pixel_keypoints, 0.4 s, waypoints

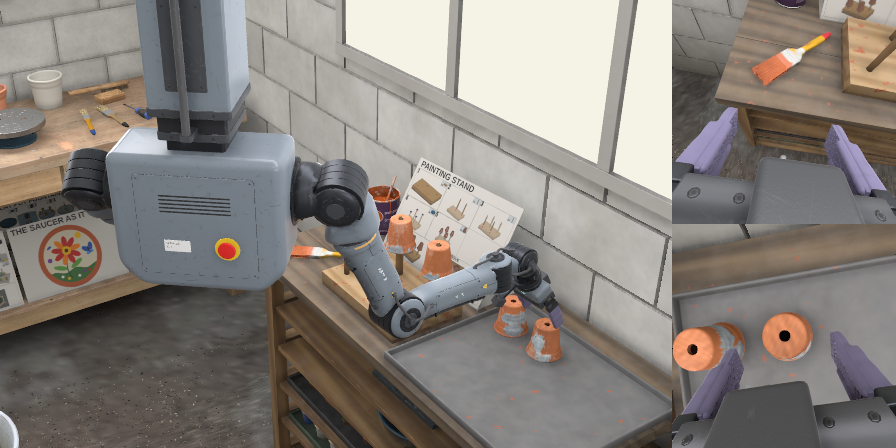R 508 216 2319, 40 64 65, 55 39 -73, 94. L -268 8 2649, 65 36 67, 54 41 -74, 94. Base. Camera 2300, -1 -88 -48

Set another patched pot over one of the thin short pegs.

R695612517
